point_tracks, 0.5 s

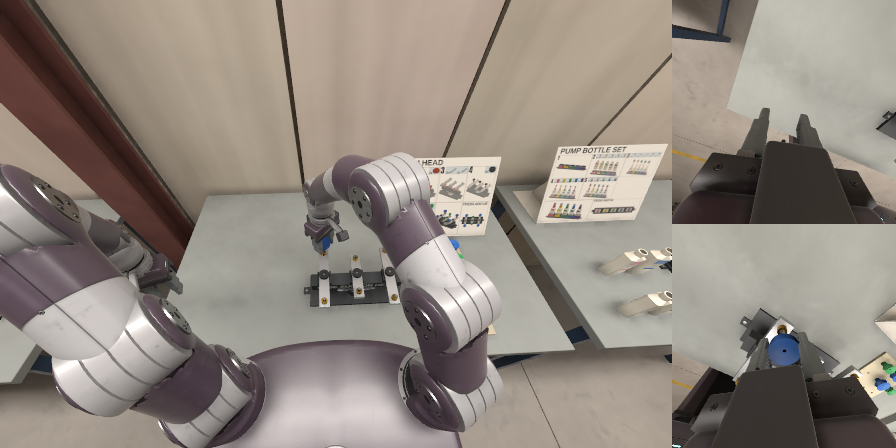R -38 61 754, 1 63 78, 64 -60 48, 40. L -430 171 625, 0 63 78, 94 -27 21, 40. Base. Camera 784, 0 -63 -78
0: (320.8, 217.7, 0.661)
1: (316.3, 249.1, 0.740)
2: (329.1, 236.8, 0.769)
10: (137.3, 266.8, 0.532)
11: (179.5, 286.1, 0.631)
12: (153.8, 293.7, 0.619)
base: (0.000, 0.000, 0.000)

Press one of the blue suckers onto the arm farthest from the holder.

0: (320.2, 220.6, 0.669)
1: (316.9, 250.4, 0.751)
2: (327.5, 240.1, 0.775)
10: (137.4, 266.7, 0.532)
11: (179.6, 286.0, 0.631)
12: (153.9, 293.7, 0.619)
